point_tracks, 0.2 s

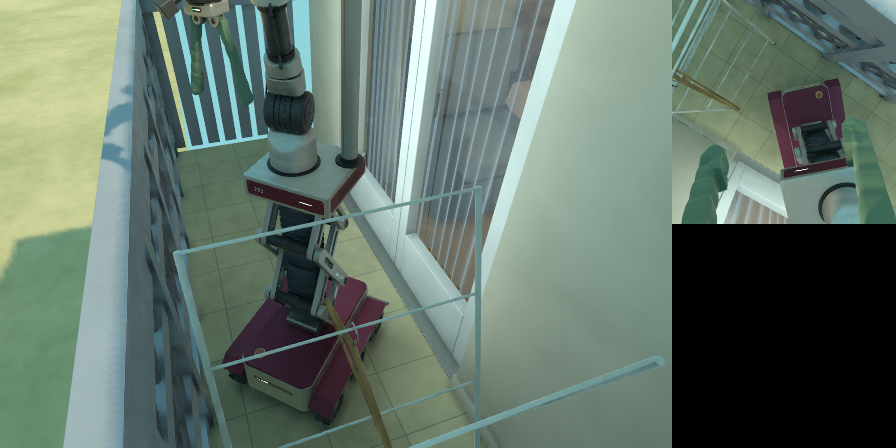R -211 -241 807, 0 77 64, -90 -28 34, 96. Camera 1807, 0 -77 -64
0: (208.4, 22.8, 0.730)
1: (246.7, 97.8, 0.787)
2: (195.6, 86.5, 0.826)

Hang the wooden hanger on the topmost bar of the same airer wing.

0: (210.8, 26.2, 0.733)
1: (248.8, 100.6, 0.790)
2: (197.5, 89.6, 0.829)
